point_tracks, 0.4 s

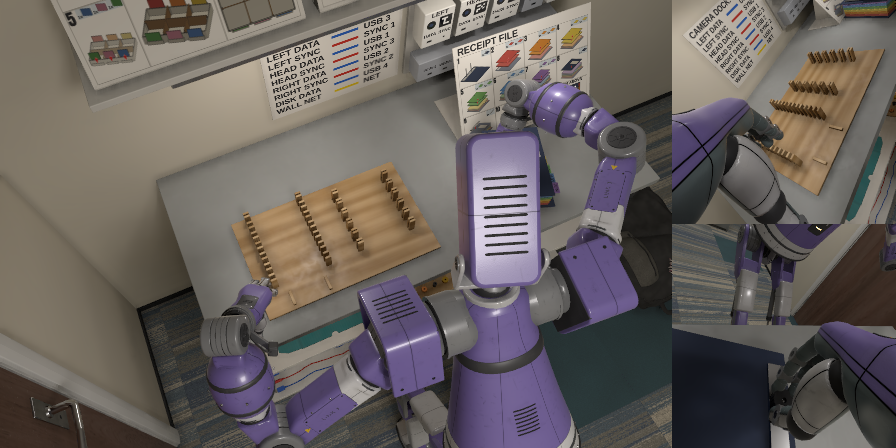R 442 -140 1573, 4 47 88, -38 82 -42, 13, tips 15 33 123, 23 60 124, 5 62 124, -10 43 56. L -149 195 1233, 4 46 89, -20 87 -45, 96, tips 15 12 123, 21 -106 124, 4 -106 125, -13 -107 122. Base. Camera 1432, -4 -46 -89
0: (510.2, 144.4, 1.467)
1: (501.7, 165.8, 1.580)
2: (498.5, 175.4, 1.566)
3: (0.015, 0.033, 0.123)
4: (0.023, 0.060, 0.124)
5: (0.005, 0.062, 0.124)
6: (-0.010, 0.043, 0.056)
10: (254.9, 295.8, 1.126)
11: (257.0, 342.7, 1.207)
12: (270.9, 290.4, 1.259)
13: (0.015, 0.012, 0.123)
14: (0.021, -0.106, 0.124)
15: (0.004, -0.106, 0.125)
16: (-0.013, -0.107, 0.122)
base: (0.000, 0.000, 0.000)

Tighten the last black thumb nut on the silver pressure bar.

0: (510.1, 144.4, 1.467)
1: (501.5, 167.9, 1.577)
2: (498.6, 173.4, 1.569)
3: (0.019, 0.064, 0.109)
4: (0.021, 0.045, 0.118)
5: (0.005, 0.047, 0.117)
10: (254.6, 295.8, 1.127)
11: (256.7, 342.7, 1.207)
12: (270.6, 290.5, 1.259)
